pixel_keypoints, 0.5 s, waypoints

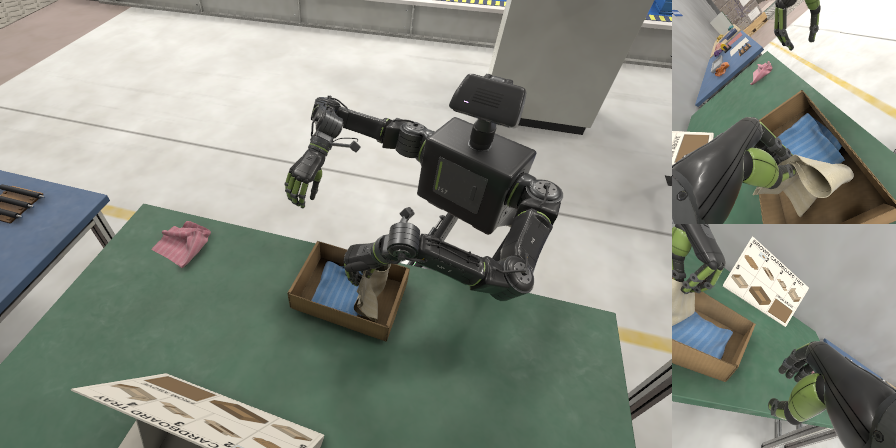R -85 -72 1228, -12 82 56, -53 43 -73, 40, tips 15 19 125, 21 74 126, 4 74 126, -12 75 121, -27 77 109. L 70 125 1093, 8 64 76, 93 23 -30, 0, tips 15 -35 126, 22 -49 125, 3 -49 126, -13 -47 122, -28 -49 110. Base. Camera 1014, -2 -68 -73

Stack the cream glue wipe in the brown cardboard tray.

R474407500477455503463469497t500500500i501500500m500500500r500500500l500499500 L492536561505578551497576553t502479493i498509496m501505497r500500499l500500500 B500500500
